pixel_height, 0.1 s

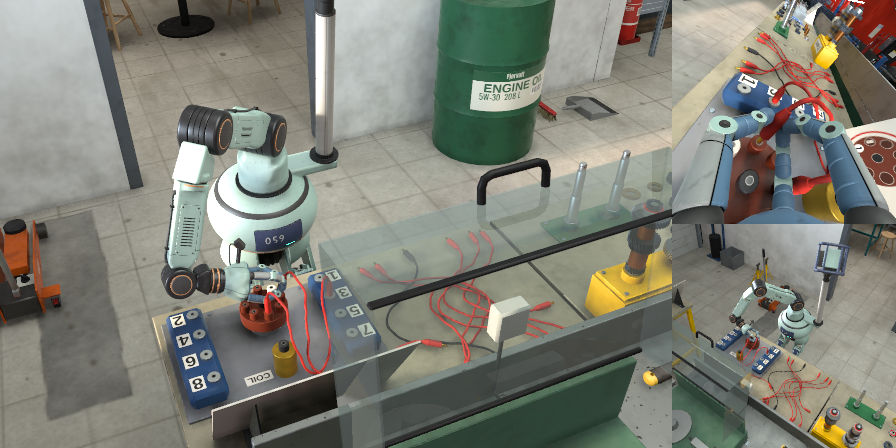R -164 1132 1261, 91 32 28, 30 0 -95, 8, tips 0 -21 147, 3 5 141, -9 4 144. Base. Camera 1280, -2 60 80, 100 3 0

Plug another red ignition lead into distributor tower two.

R282285140500500500492t500520490i504489498m500493498 B500500500
